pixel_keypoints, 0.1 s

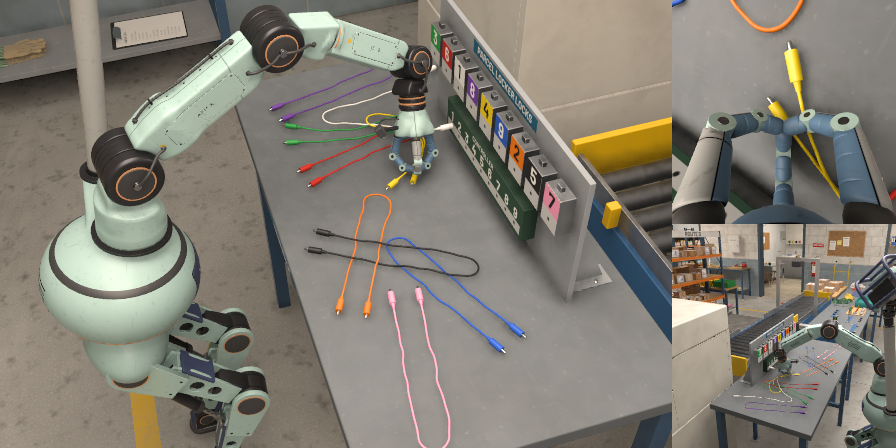R 180 -112 1865, 8 95 31, -3 -31 95, 0, tips 0 -8 130, 7 4 129, -6 3 130. Base. Camera 2088, -6 -72 -70

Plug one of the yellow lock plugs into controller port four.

R573351495578432493576428497t500497502i503503503m496503503 B500500500
